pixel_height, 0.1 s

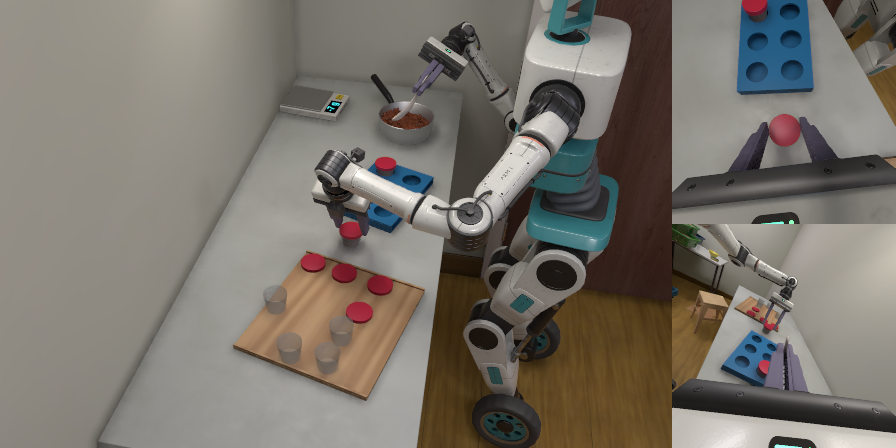R 229 867 1645, -54 24 -81, -81 -40 42, 3. L 47 1034 1270, 18 90 39, 91 0 -42, 58. Base. Camera 1091, 1 63 78, 100 -1 0

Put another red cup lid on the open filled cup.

R418088224500500500497 L351225056500500500515
